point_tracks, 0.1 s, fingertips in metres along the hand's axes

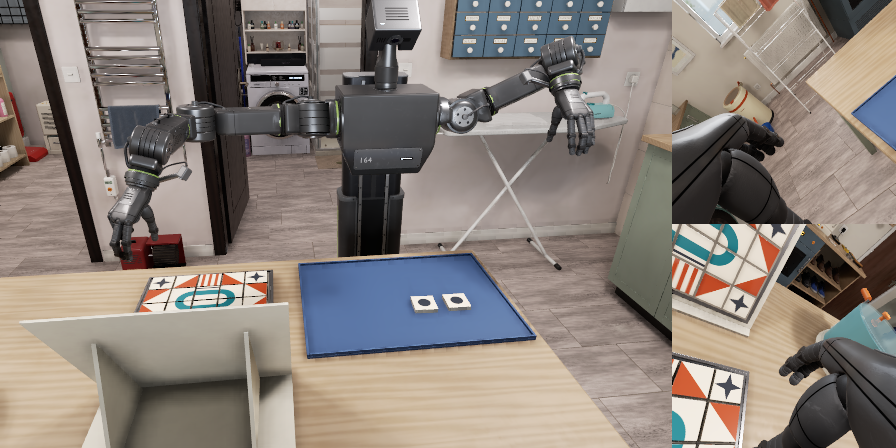R -390 43 923, 1 88 47, -36 44 -82, 68, tips 12 -1 105, 20 79 105, 5 79 105, -8 34 55, -18 33 49. L 503 -178 1030, 0 90 44, -13 -43 89, 81, tips 13 10 103, 18 -89 104, 3 -90 105, -11 -90 102, -24 -88 86. Base. Camera 1475, 0 -90 -44
0: (126.4, 189.5, 0.867)
1: (154.6, 234.5, 0.959)
2: (123.6, 255.6, 0.887)
3 thumb: (0.012, -0.001, 0.105)
4 index: (0.020, 0.079, 0.105)
5 middle: (0.005, 0.079, 0.105)
6 ring: (-0.008, 0.034, 0.055)
7 little: (-0.018, 0.033, 0.049)
10: (573.0, 87.7, 0.978)
11: (548.6, 137.0, 1.075)
12: (574.1, 149.6, 0.985)
13 thumb: (0.013, 0.010, 0.103)
14 index: (0.018, -0.089, 0.104)
15 middle: (0.003, -0.090, 0.105)
16 ring: (-0.011, -0.090, 0.102)
17 little: (-0.024, -0.088, 0.086)
base: (0.000, 0.000, 0.000)

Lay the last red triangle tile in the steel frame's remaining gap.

0: (128.1, 188.1, 0.870)
1: (148.2, 233.5, 0.963)
2: (131.7, 255.1, 0.885)
4 index: (0.020, 0.080, 0.105)
7 little: (-0.018, 0.033, 0.050)
